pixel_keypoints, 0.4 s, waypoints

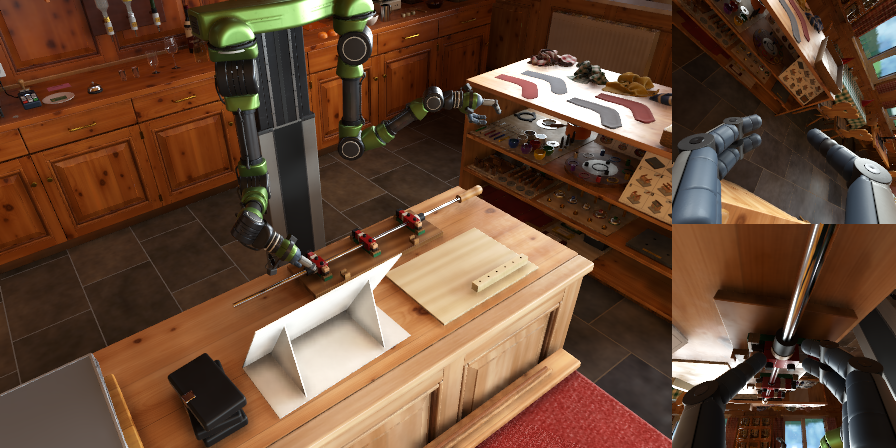R -92 123 1601, 47 41 78, -74 -30 60, 38, tips 0 -28 145, 12 27 146, -12 27 147. L 568 -400 1929, 81 29 52, 59 -30 -75, 49, tips 0 34 145, 12 -32 146, -12 -32 146. Base. Camera 1967, -6 -81 -58

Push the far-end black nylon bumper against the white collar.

R448534497477562495462550499t500498500i500501500m500501500 L630317500661329498643344502t500500500i500500500m500500500 B500500500
